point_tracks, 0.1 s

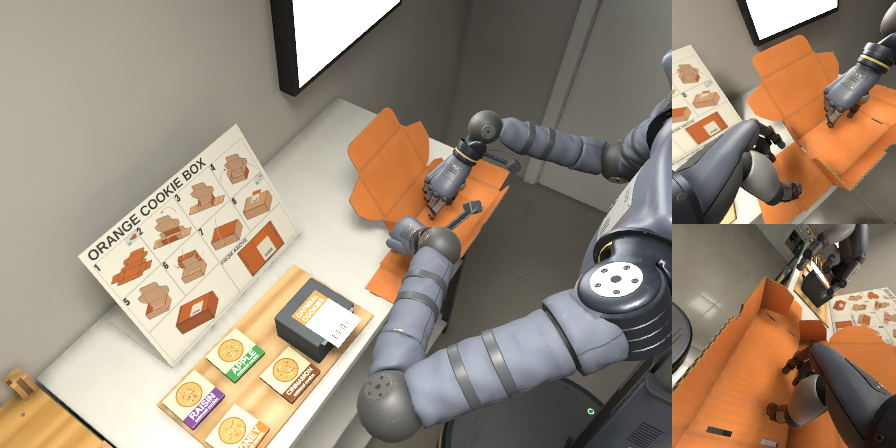R 250 -37 1436, -9 55 83, -69 57 -45, 32, tips 16 15 125, 15 79 126, 6 44 74, -10 40 66, -21 39 60. L 174 46 1254, 28 40 87, 64 60 -48, 36, tips 15 -12 125, 15 -82 125, 6 -44 74, -10 -40 66, -21 -39 60. Base. Camera 1962, -2 -63 -78
0: (452.7, 176.5, 1.337)
1: (446.5, 201.4, 1.448)
2: (433.3, 213.4, 1.425)
3: (0.016, 0.015, 0.125)
4: (0.015, 0.079, 0.126)
5: (0.006, 0.044, 0.074)
6: (-0.010, 0.040, 0.066)
7: (-0.021, 0.039, 0.060)
10: (409.2, 222.0, 1.149)
11: (428.6, 253.7, 1.240)
12: (409.4, 237.1, 1.267)
13: (0.015, -0.012, 0.125)
14: (0.015, -0.082, 0.125)
15: (0.006, -0.044, 0.074)
16: (-0.010, -0.040, 0.066)
17: (-0.021, -0.039, 0.060)
base: (0.000, 0.000, 0.000)

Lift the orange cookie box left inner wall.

0: (451.8, 181.2, 1.349)
1: (446.6, 205.2, 1.461)
2: (432.9, 218.2, 1.436)
3: (0.015, 0.014, 0.125)
4: (0.016, 0.084, 0.126)
5: (0.006, 0.043, 0.074)
10: (408.1, 227.3, 1.152)
11: (425.3, 263.7, 1.238)
12: (408.8, 244.8, 1.269)
13: (0.015, -0.011, 0.125)
17: (-0.021, -0.039, 0.059)
